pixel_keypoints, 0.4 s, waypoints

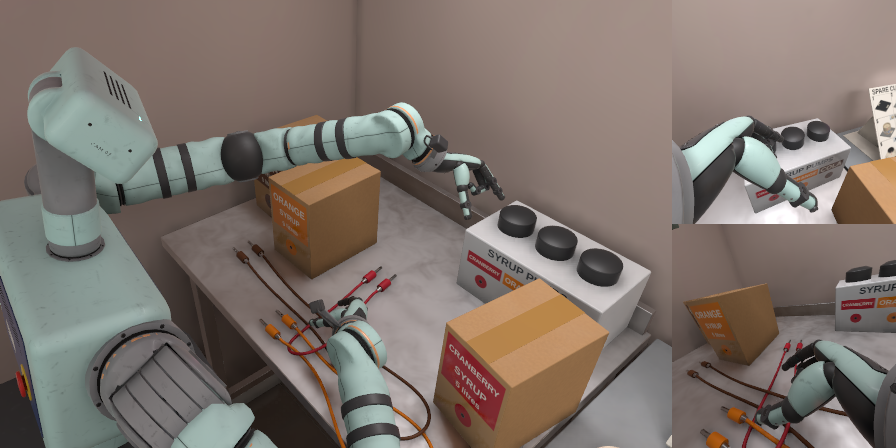R -12 161 1018, -60 12 79, 70 -39 60, 40, tips 13 2 105, 13 74 106, 5 36 63. L 256 -35 962, 43 90 2, -77 38 -52, 54, tips 13 6 105, 13 -84 105, 5 -37 62. Base. Camera 828, 0 -80 -60

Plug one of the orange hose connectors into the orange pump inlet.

R490644515448653525466636512t500510500i500492500m500500500 L617375501631481499660456501t501500500i500500499m500500500 B500500499
